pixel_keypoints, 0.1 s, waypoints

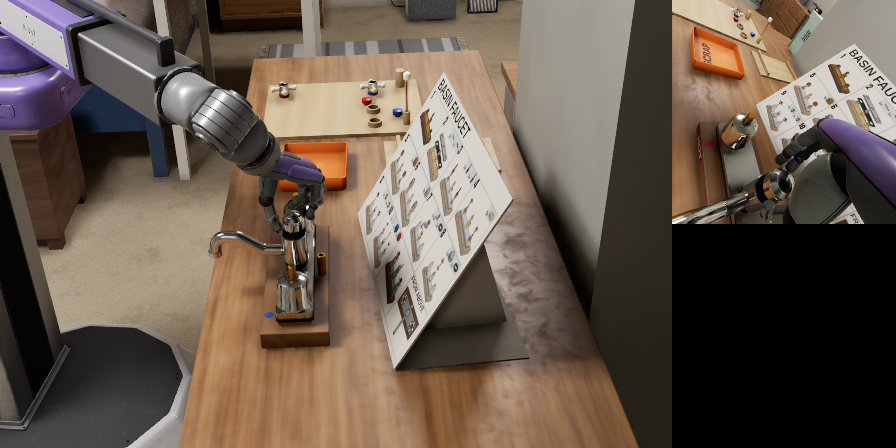R -66 -11 1327, 4 85 52, 74 -37 56, 41, tips 15 19 122, 24 75 123, 6 76 123, -9 32 78, -18 32 70. Camera 824, -4 -85 -53

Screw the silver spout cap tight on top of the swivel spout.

R451382498448502495464475503t500500500i500500500m500501500r500499499l500500500
